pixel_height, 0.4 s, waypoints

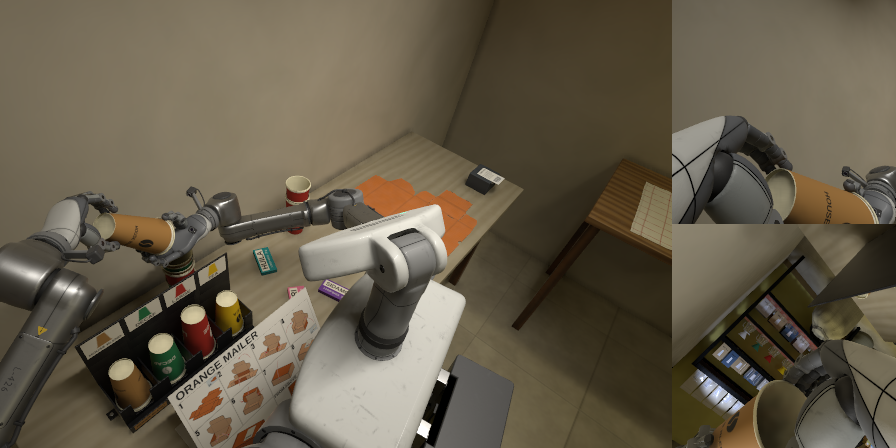R -323 690 640, -26 -72 -64, -43 68 -59, 75, tips 11 5 134, 25 96 135, 6 97 135, -11 98 132. L -366 598 564, 22 79 57, 39 47 -79, 55, tips 13 -14 134, 26 -86 135, 7 -85 135, -11 -44 71. Base. Camera 1164, 9 69 72, 99 -12 0

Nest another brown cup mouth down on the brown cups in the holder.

R154233474500500500485t499505500i500499500m500497499r500500500 L110226566500500500482t501491500i500502500m500506499r500500495 B500500500
